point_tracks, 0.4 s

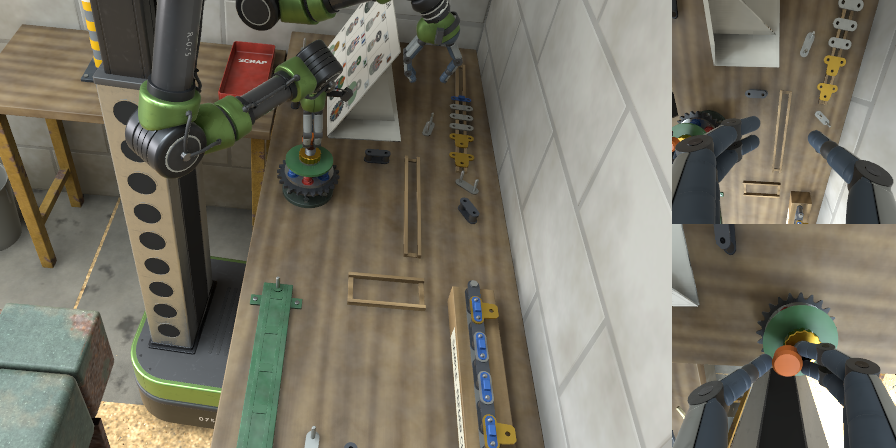R -58 -198 1467, -7 70 71, 11 72 -69, 27, tips 0 -21 144, 12 22 145, -12 24 145. L 206 -332 1462, -8 69 72, 100 10 1, 52, tips 0 35 145, 12 -34 146, -12 -34 146. Base. Camera 1894, 8 -69 -72
0: (311.5, 89.1, 1.381)
1: (308.3, 127.9, 1.483)
2: (310.0, 141.1, 1.450)
3: (0.000, -0.021, 0.144)
4: (0.012, 0.022, 0.145)
5: (-0.012, 0.024, 0.145)
10: (437.7, 25.1, 1.375)
11: (443.6, 75.4, 1.463)
12: (411.5, 72.2, 1.462)
13: (0.000, 0.035, 0.145)
14: (0.012, -0.034, 0.146)
15: (-0.012, -0.034, 0.146)
base: (0.000, 0.000, 0.000)

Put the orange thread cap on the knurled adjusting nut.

0: (312.3, 87.3, 1.376)
1: (308.5, 125.9, 1.479)
2: (310.2, 139.2, 1.447)
4: (0.012, 0.023, 0.148)
5: (-0.012, 0.025, 0.147)
10: (438.4, 24.9, 1.376)
11: (444.2, 75.3, 1.463)
12: (412.0, 72.1, 1.462)
